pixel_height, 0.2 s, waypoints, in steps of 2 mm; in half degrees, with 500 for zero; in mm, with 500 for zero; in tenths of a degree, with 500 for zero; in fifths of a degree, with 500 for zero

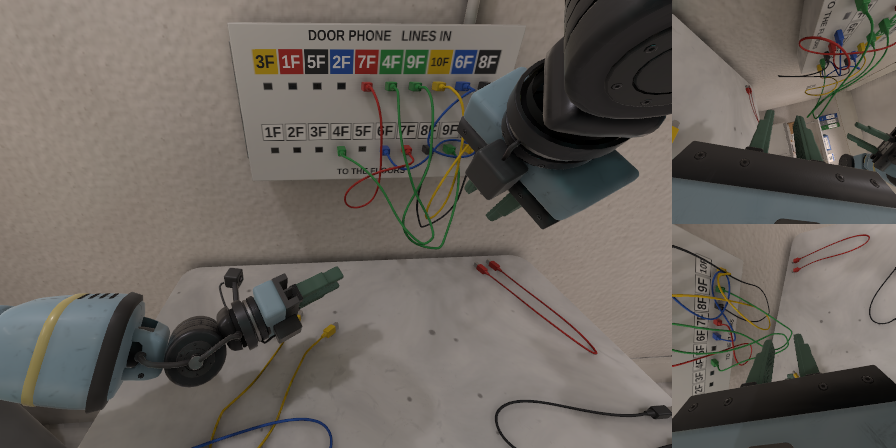R 167 132 280, 15 74 66, 47 53 -70, 28. L -6 309 341, 84 -8 53, 17 -90 -40, 28. Base. Head 2 31. Camera 1207, 0 51 86, 100 0 0

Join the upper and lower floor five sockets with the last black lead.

R488196537500500500500 L332279449500500500500 B504476505
